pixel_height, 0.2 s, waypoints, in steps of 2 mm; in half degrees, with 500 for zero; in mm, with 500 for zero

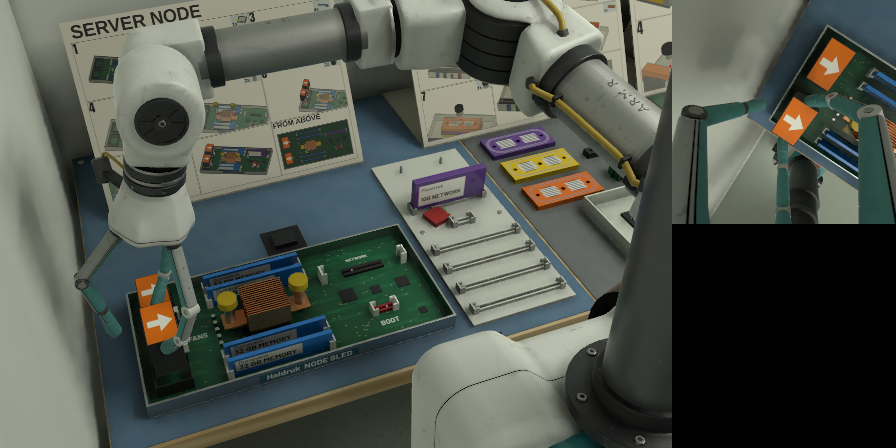R -232 630 541, -22 97 -7, 91 23 34, 59, tips 0 -33 199, 34 17 200, -33 17 200. Camera 1575, -1 66 75, 100 2 0

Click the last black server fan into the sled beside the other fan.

R145325471500500500485t500500501i468494493m531495493
